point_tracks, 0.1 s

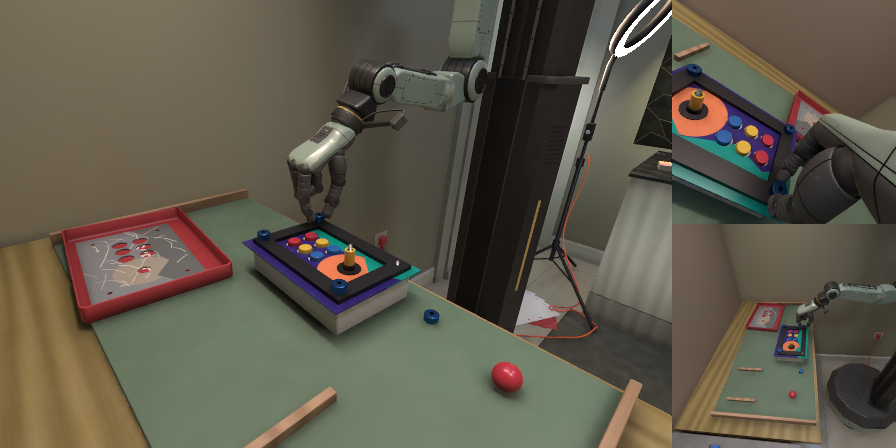R -33 -23 712, -3 91 41, -85 20 -49, 7, tips 19 38 148, 21 73 150, 8 54 76, -13 52 68. Base. Camera 1166, 3 -91 -41
0: (318.0, 148.1, 0.663)
1: (323.6, 209.6, 0.718)
2: (311.4, 212.1, 0.706)
3: (0.019, 0.038, 0.148)
4: (0.021, 0.073, 0.150)
5: (0.008, 0.054, 0.076)
6: (-0.013, 0.052, 0.068)
base: (0.000, 0.000, 0.000)

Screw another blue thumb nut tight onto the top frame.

0: (318.0, 148.2, 0.663)
1: (322.5, 210.3, 0.715)
2: (312.5, 211.4, 0.709)
3: (0.021, 0.050, 0.144)
4: (0.023, 0.060, 0.146)
5: (0.008, 0.055, 0.076)
